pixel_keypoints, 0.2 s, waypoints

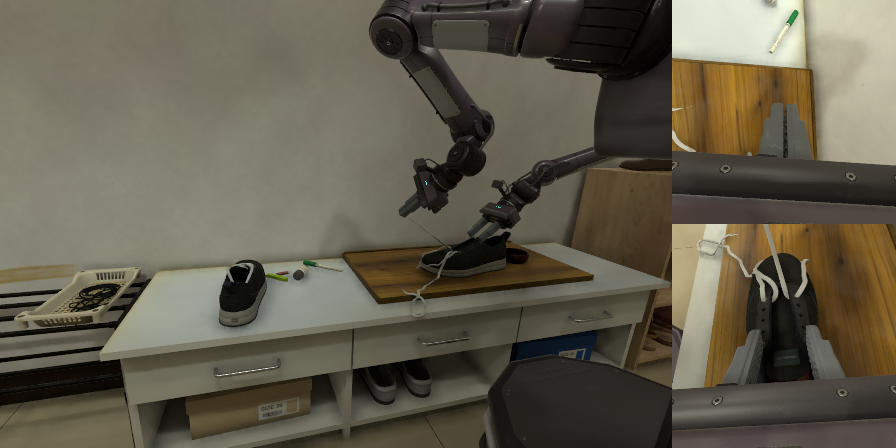R 444 34 1004, -75 66 -5, -27 -25 93, 40. L 185 -34 864, -54 55 63, -5 -77 63, 1. Base. Camera 808, 2 -97 -25

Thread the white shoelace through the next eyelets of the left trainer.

R667479500645520505634513496 L596434491562473489563479495 B500500500
